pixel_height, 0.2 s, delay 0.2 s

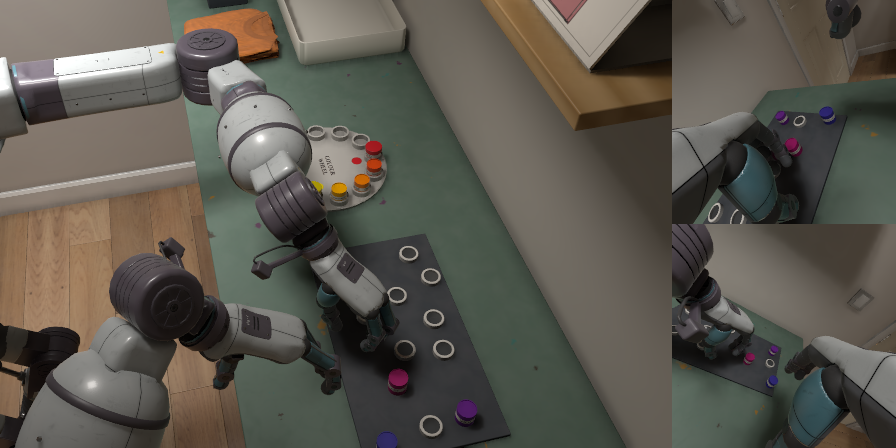R -80 861 495, 0 100 0, 100 0 6, 119, tips 21 -14 152, 30 130 154, 6 130 155. L 32 996 660, -1 100 1, -90 -1 43, 39, tips 21 -28 153, 34 -89 155, 9 -88 155. Base. Camera 1088, 0 74 67, 100 0 0

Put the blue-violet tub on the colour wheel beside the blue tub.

R273376227500500500500 L371380092500507499501t500500500i500501500m500500500 B500500500
